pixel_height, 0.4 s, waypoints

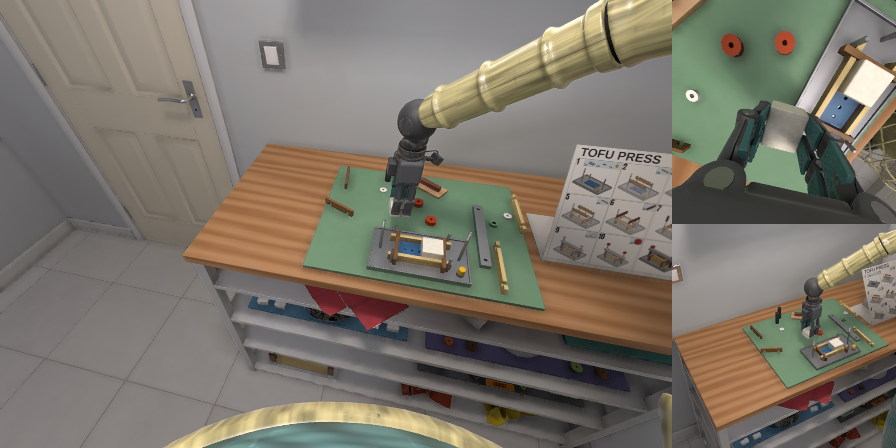R 173 525 622, -1 100 2, -7 1 -100, 45. Base. Camera 641, 0 70 72, 100 0 0

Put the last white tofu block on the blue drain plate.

R413225116499518500499 B500500500
